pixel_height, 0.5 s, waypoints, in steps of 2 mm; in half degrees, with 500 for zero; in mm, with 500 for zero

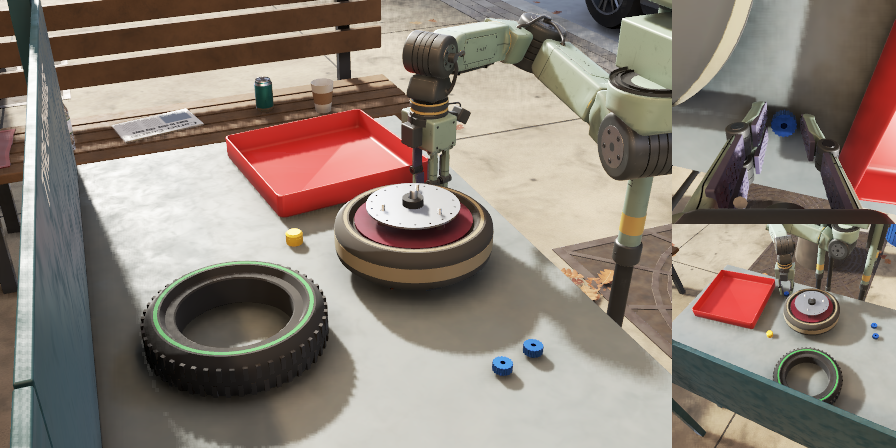R 135 641 1237, 0 100 0, -57 0 82, 33. Camera 1547, -2 49 87, 100 4 0

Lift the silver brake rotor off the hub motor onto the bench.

R426158486500500500500
